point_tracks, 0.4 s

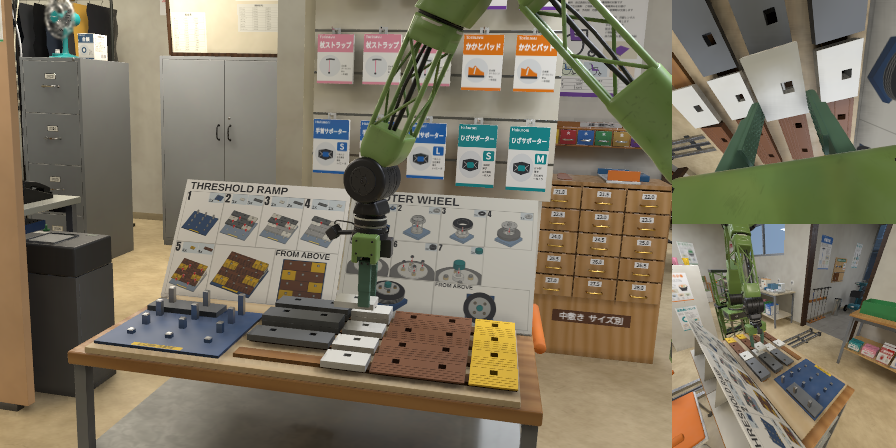R 61 150 1324, -3 98 19, 24 -18 96, 55. Base. Camera 478, 3 -98 -19
0: (368.6, 239.8, 1.301)
1: (362.2, 304.8, 1.289)
2: (369.5, 293.9, 1.360)
base: (0.000, 0.000, 0.000)

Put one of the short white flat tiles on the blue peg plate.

0: (323.5, 229.5, 1.327)
1: (317.3, 292.4, 1.319)
2: (325.6, 283.7, 1.381)
